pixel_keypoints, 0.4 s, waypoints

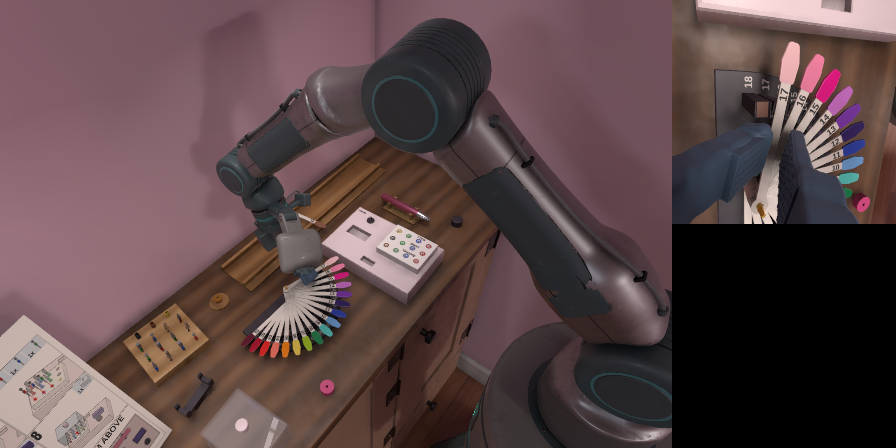R -55 98 871, 37 78 51, 50 29 -81, 11. Camera 768, -6 -68 -73

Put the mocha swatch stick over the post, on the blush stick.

R444501497467567498474577498
